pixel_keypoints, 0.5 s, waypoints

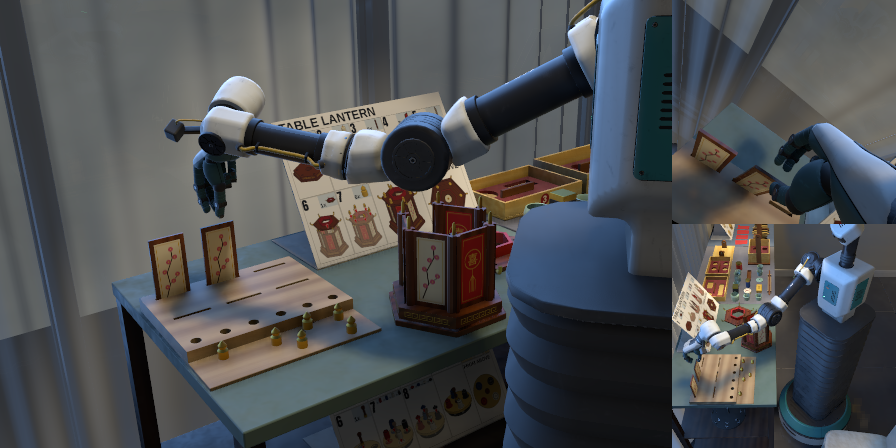R -212 -30 1348, 5 93 36, -53 -28 80, 20, tips 15 29 125, 24 64 125, 7 64 126, -10 40 66, -21 39 60. Base. Camera 611, -5 -93 -36

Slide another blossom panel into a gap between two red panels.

R374417519386519517375508519t500499501m500500500r500500500l500500500 B500500500
